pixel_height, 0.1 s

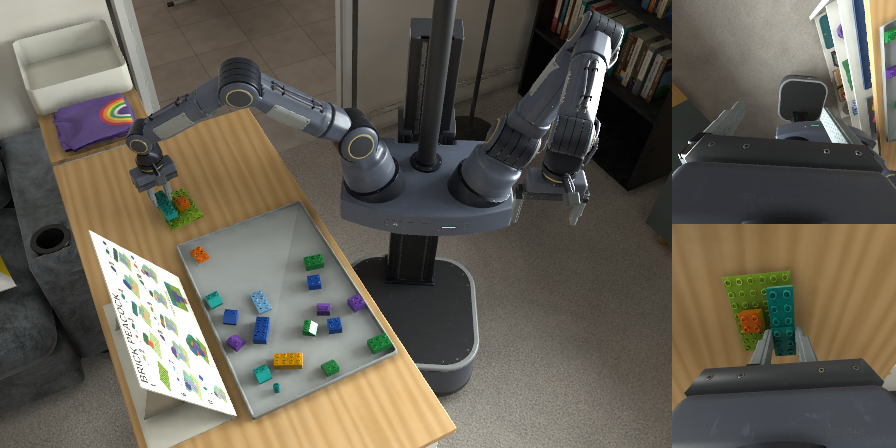R -491 1298 1249, 0 100 0, -83 0 -56, 30. L 425 1038 936, 0 100 0, -100 0 7, 110. Base. Camera 1348, -1 75 66, 100 1 0

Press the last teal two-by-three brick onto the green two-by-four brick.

R161199044500500500470 L543216310500500500500 B500500500
